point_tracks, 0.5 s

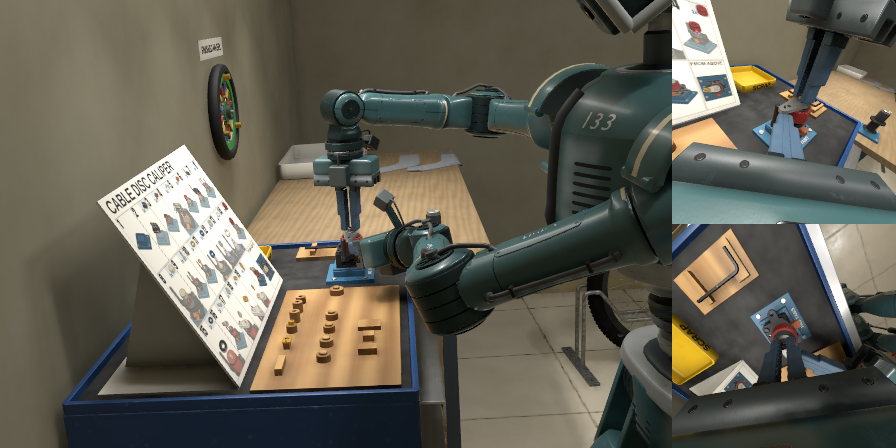R 26 -1 1414, 8 96 26, 92 3 -38, 9. L 36 41 1372, -54 3 84, 82 -22 53, 0. Base. Camera 466, -8 -96 -26
0: (344.5, 156.9, 1.383)
1: (341.9, 222.0, 1.419)
2: (356.8, 222.5, 1.408)
10: (397.1, 246.1, 1.271)
11: (360.2, 244.9, 1.377)
12: (351.0, 247.5, 1.366)
base: (0.000, 0.000, 0.000)

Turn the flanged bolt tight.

0: (345.2, 157.0, 1.382)
1: (349.7, 220.9, 1.423)
2: (350.1, 223.8, 1.404)
10: (397.2, 246.2, 1.271)
11: (360.3, 245.0, 1.377)
12: (351.1, 247.6, 1.366)
